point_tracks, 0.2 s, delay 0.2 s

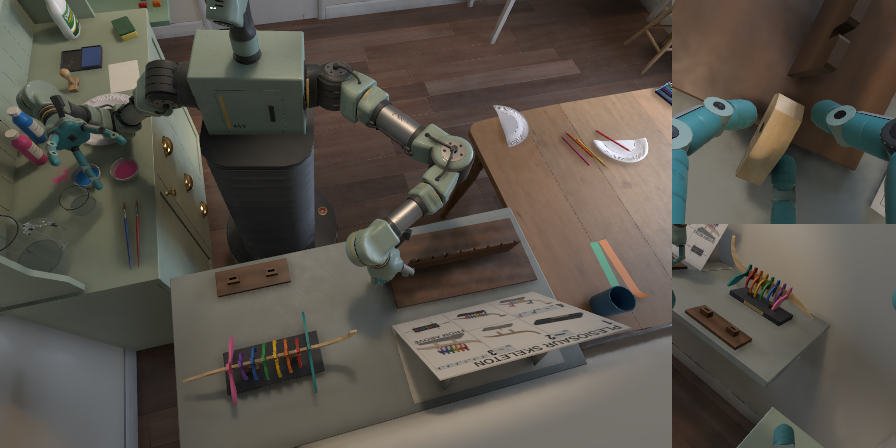R -572 -145 880, 69 69 -22, -72 67 -16, 142, tips 0 -82 147, 71 41 147, -71 41 147. L 156 126 1018, 37 32 87, 89 16 -44, 42, tips 0 29 147, 25 -15 147, -25 -15 147. Base. Camera 1017, 5 -43 -90
0: (64.1, 128.9, 0.907)
1: (119.3, 139.4, 0.893)
2: (62.4, 184.1, 0.868)
3: (0.000, -0.082, 0.147)
4: (0.071, 0.041, 0.147)
5: (-0.071, 0.041, 0.147)
10: (380.8, 259.0, 0.913)
11: (403.5, 271.9, 1.004)
12: (381.8, 267.1, 1.031)
13: (0.000, 0.029, 0.147)
14: (0.025, -0.015, 0.147)
15: (-0.025, -0.015, 0.147)
base: (0.000, 0.000, 0.000)

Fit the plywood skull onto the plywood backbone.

0: (64.1, 129.0, 0.906)
1: (119.4, 139.5, 0.893)
2: (62.4, 184.1, 0.868)
10: (380.9, 258.9, 0.913)
11: (400.5, 271.2, 1.008)
12: (384.7, 267.8, 1.027)
13: (0.000, 0.021, 0.147)
14: (0.017, -0.010, 0.147)
15: (-0.017, -0.010, 0.147)
